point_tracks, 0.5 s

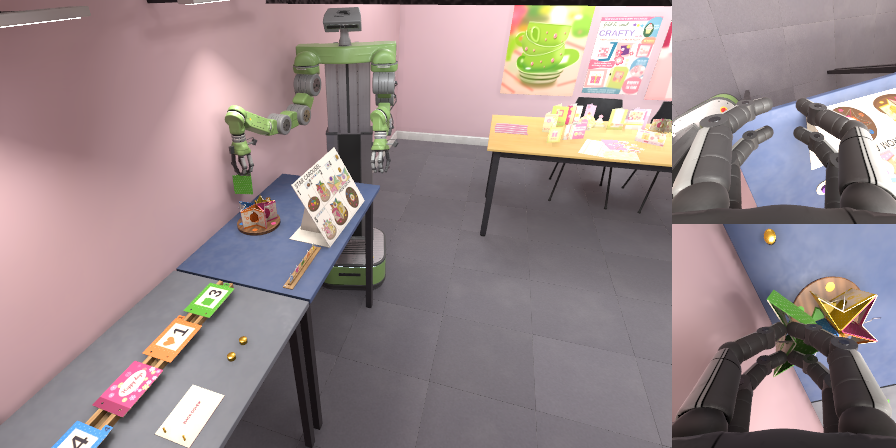R -419 -234 1812, 1 86 52, 75 34 -57, 0, tips 18 -4 146, 18 10 145, -18 10 145, -18 -4 145. L 218 -264 1952, 3 98 22, -55 20 -81, 24, tips 19 20 147, 18 -20 146, -18 -20 146, -18 20 146. Base. Camera 952, -4 -85 -53
0: (238.9, 145.9, 1.750)
1: (241.0, 170.7, 1.817)
2: (243.7, 171.9, 1.806)
3: (0.018, -0.004, 0.146)
4: (0.018, 0.010, 0.145)
5: (-0.018, 0.010, 0.145)
6: (-0.018, -0.004, 0.145)
10: (379.5, 143.7, 1.926)
11: (377.6, 169.3, 1.934)
12: (381.8, 168.4, 1.970)
13: (0.019, 0.020, 0.147)
14: (0.018, -0.020, 0.146)
15: (-0.018, -0.020, 0.146)
16: (-0.018, 0.020, 0.146)
base: (0.000, 0.000, 0.000)

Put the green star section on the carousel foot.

0: (241.7, 162.6, 1.760)
1: (244.9, 186.5, 1.829)
2: (246.7, 188.0, 1.814)
3: (0.018, 0.003, 0.142)
4: (0.018, 0.000, 0.141)
5: (-0.018, 0.002, 0.141)
6: (-0.018, 0.005, 0.140)
10: (379.6, 143.8, 1.926)
11: (377.7, 169.3, 1.934)
12: (381.8, 168.5, 1.970)
